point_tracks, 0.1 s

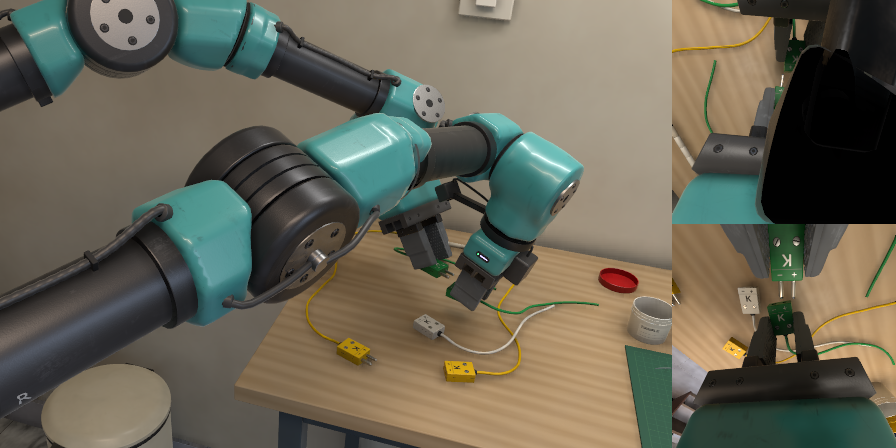R 182 89 889, -29 75 60, 61 -33 71, 24. L 133 44 932, 36 93 0, -72 27 -63, 24. Camera 537, 6 -88 -46
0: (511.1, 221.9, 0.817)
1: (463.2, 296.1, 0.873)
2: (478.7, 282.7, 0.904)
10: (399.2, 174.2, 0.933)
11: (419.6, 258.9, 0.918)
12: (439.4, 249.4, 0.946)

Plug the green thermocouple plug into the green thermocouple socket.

0: (514.4, 216.5, 0.810)
1: (468.4, 288.0, 0.874)
2: (482.0, 279.2, 0.895)
10: (399.1, 174.1, 0.933)
11: (422.3, 257.6, 0.922)
12: (436.9, 250.6, 0.942)
